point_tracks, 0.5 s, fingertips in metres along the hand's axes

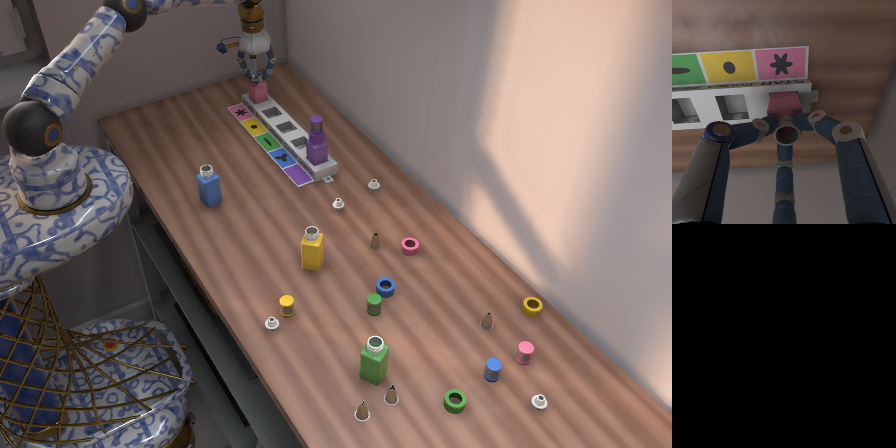R -217 -402 1893, -1 69 72, 2 -72 69, 20, tips 0 -15 144, 17 10 145, -16 11 145. Base. Camera 1110, 1 -73 -69
0: (252.5, 36.8, 1.806)
1: (254.9, 80.1, 1.879)
2: (256.4, 71.6, 1.907)
3 thumb: (0.000, -0.015, 0.144)
4 index: (0.017, 0.010, 0.145)
5 middle: (-0.016, 0.011, 0.145)
base: (0.000, 0.000, 0.000)

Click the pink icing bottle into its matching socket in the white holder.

0: (252.5, 36.4, 1.805)
1: (255.0, 79.6, 1.878)
2: (256.4, 71.5, 1.905)
3 thumb: (0.000, -0.017, 0.144)
4 index: (0.018, 0.010, 0.146)
5 middle: (-0.017, 0.011, 0.146)
